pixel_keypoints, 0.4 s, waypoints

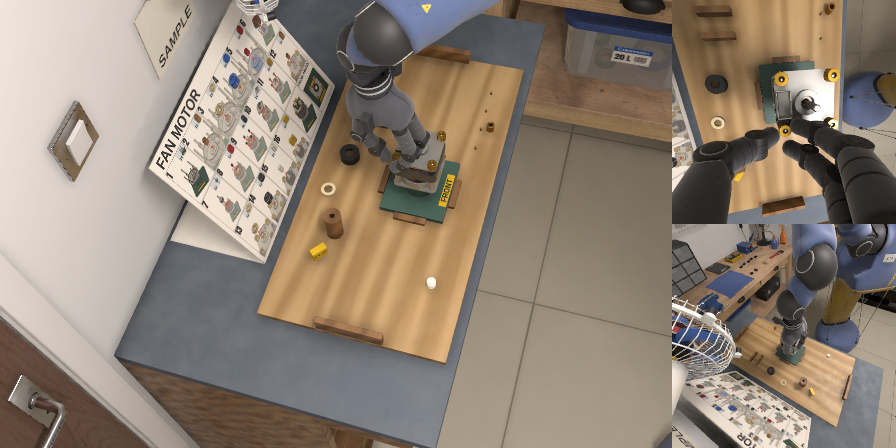R 98 -117 1403, 22 53 82, 87 27 -41, 7, tips 0 -17 177, 15 17 178, -15 9 178. Base. Camera 1330, -10 -49 -87

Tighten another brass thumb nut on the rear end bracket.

R543327503551394501560399502t500513495i500491497m500494497 B500500499
